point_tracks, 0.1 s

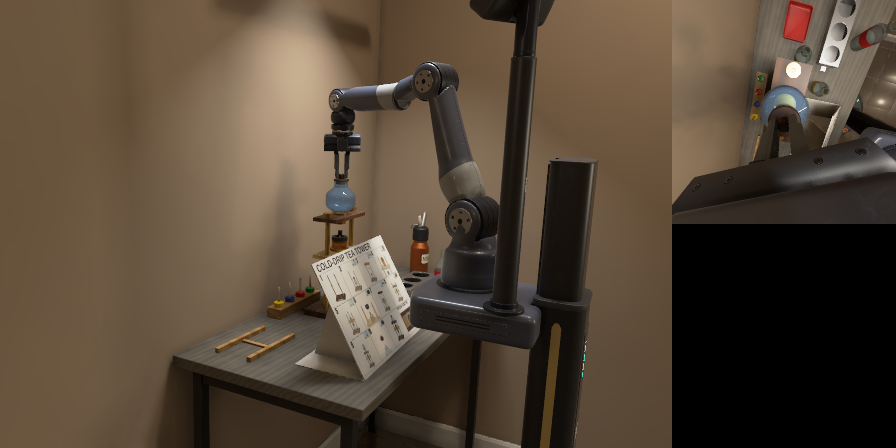R 17 -155 1813, -2 96 28, 100 1 2, 16. Base. Camera 614, 3 -98 -18
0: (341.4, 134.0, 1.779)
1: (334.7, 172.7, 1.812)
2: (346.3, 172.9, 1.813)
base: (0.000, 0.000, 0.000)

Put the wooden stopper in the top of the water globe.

0: (341.4, 134.1, 1.780)
1: (330.4, 172.8, 1.813)
2: (350.7, 173.1, 1.814)
